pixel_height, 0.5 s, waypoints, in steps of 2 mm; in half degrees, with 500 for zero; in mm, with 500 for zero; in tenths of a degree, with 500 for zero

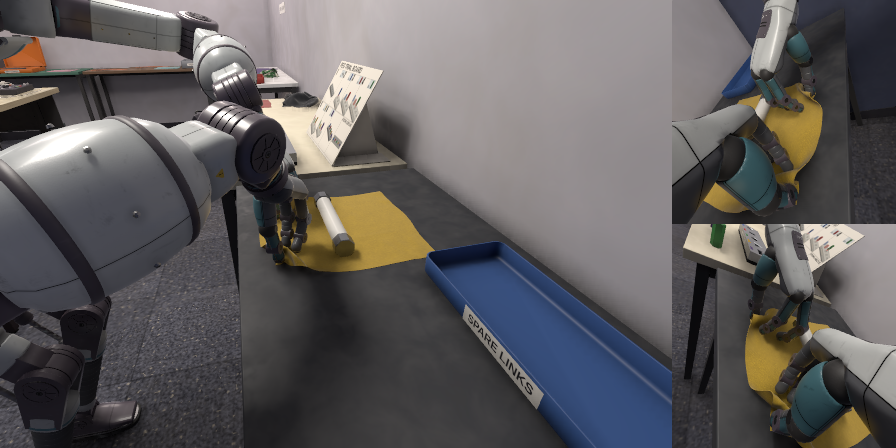R -94 336 530, 0 100 0, 36 0 93, 21, tips 21 33 154, 30 76 155, 6 72 155. L -136 336 682, 0 100 0, -75 0 66, 31, tips 21 -36 154, 30 -72 155, 6 -103 154. Base. Camera 1157, 0 48 87, 100 1 0

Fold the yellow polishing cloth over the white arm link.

R286245408500500500480t500510500i500488500m500490500 L276209408501500501491t500492500i500501499m500499500 B500500500
